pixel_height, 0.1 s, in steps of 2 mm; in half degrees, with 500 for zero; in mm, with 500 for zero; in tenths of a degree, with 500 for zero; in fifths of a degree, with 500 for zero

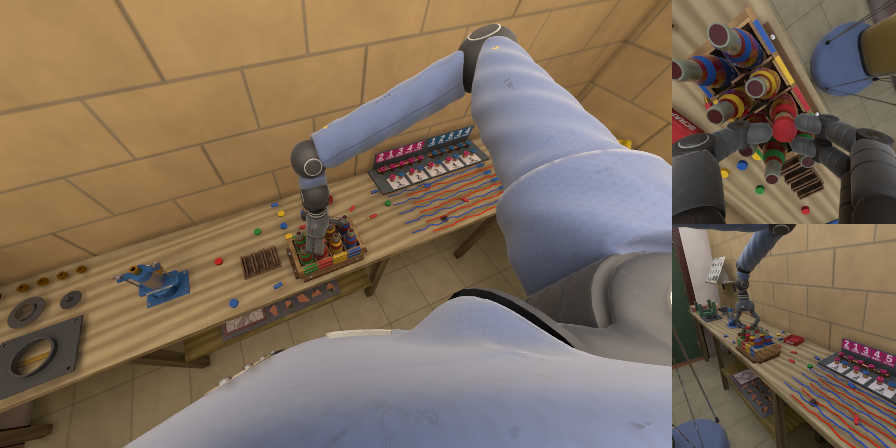R -58 747 408, 0 100 -1, -23 -1 -97, 24, tips 0 -25 159, 15 21 161, -15 20 160. Base. Head -15 57. Camera 1729, 0 84 54, 100 0 0

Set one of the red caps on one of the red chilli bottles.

R319239494500500500508t500497500i500505500m500505500
